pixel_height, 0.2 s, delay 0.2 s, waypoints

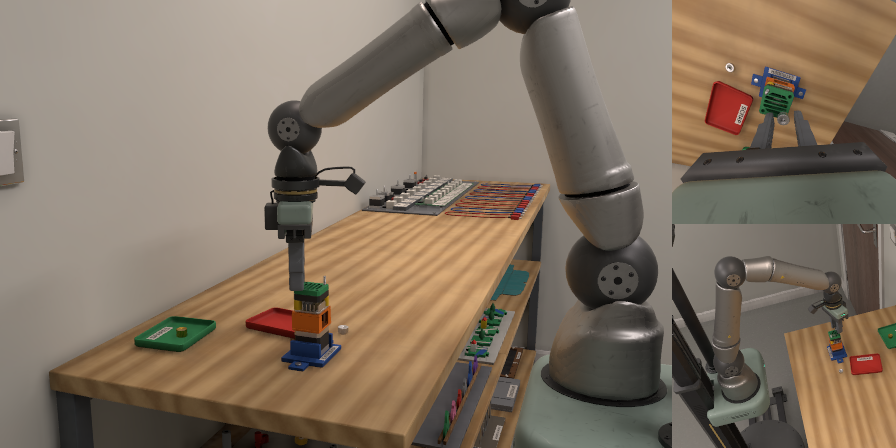R -59 288 1014, 0 100 0, 1 0 -100, 28. Camera 414, 0 20 98, 100 0 0

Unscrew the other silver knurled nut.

R296280121500500500500
